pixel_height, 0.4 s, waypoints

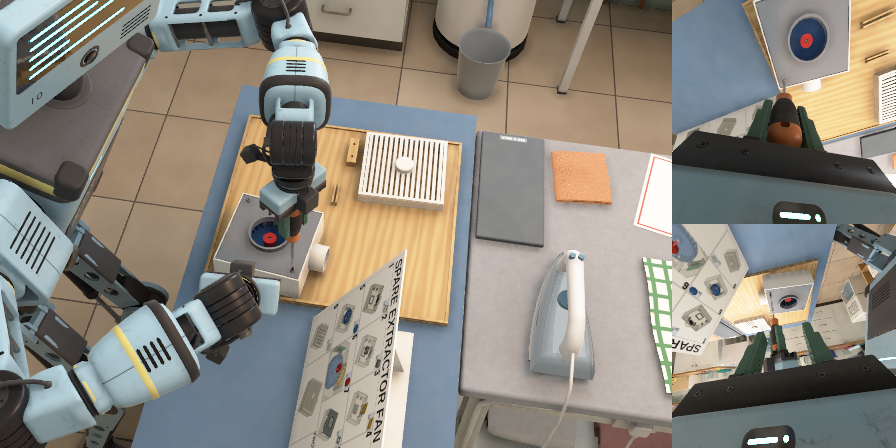R -91 1133 743, 6 74 67, -99 -1 10, 50. L -28 1210 919, 0 100 1, 69 0 72, 32. Base. Camera 1434, 3 80 60, 100 -4 0

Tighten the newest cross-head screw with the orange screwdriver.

R248282301 L292222225500395500468 B500500500
